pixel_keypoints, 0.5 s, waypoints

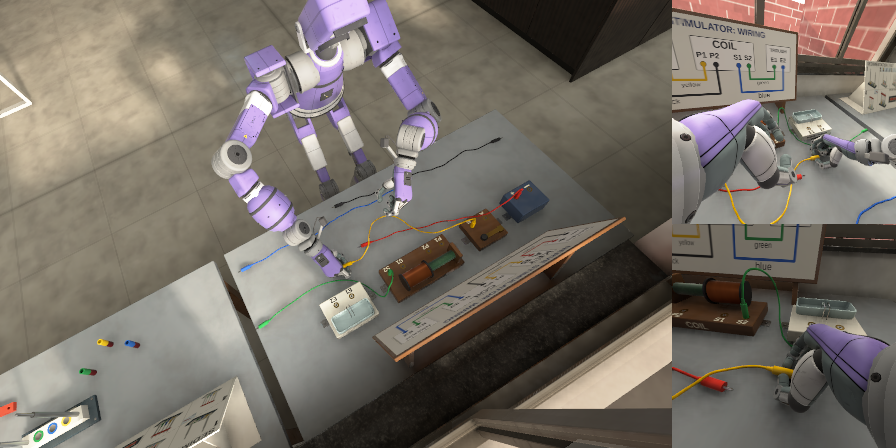R 40 141 1233, 57 20 79, 36 81 -46, 3, tips 18 34 106, 19 58 108, 7 45 64, -10 43 57. L 137 -50 1111, -53 58 61, -35 -81 46, 14, tips 17 -27 107, 18 -67 108, 6 -44 74, -10 -40 66. Base. Camera 1158, -12 -45 -88

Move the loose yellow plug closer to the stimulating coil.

R489552487508552490512565486t500493500i499508499m500499505r500498505 L569436500t500500500i500500500m500500500r500500499 B500500500
